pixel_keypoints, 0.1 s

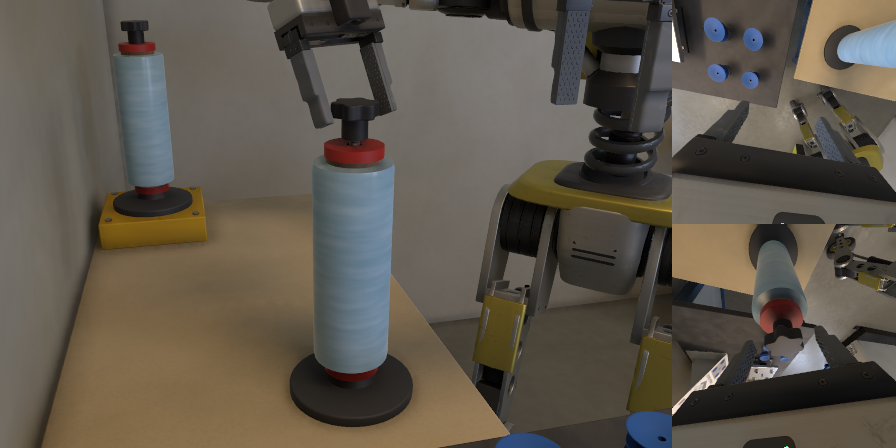R 19 -119 658, 29 96 5, 72 -25 65, 82. L 203 -94 488, -1 93 36, -22 -36 91, 93. Base. Camera 470, 0 -93 -36

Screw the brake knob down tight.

R484143493 L790101500 B500500500
